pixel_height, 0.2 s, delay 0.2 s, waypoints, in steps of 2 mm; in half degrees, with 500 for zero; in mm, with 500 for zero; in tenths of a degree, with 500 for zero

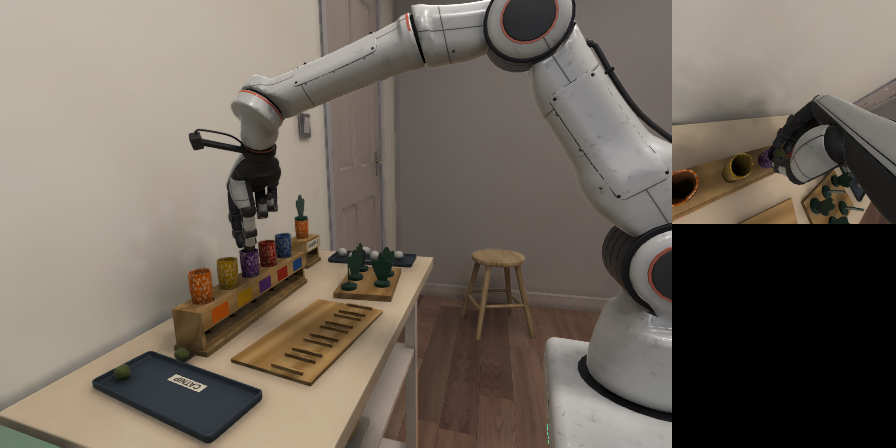R -197 181 802, 0 100 -1, -40 1 92, 14, tips 21 46 176, 34 81 178, 9 82 178, -14 57 90, -30 56 82. Base. Camera 1103, -1 19 98, 100 4 0

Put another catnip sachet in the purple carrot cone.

R246239460500499500497t500502500i500499499m500498499r500500500l501500500 B500500500
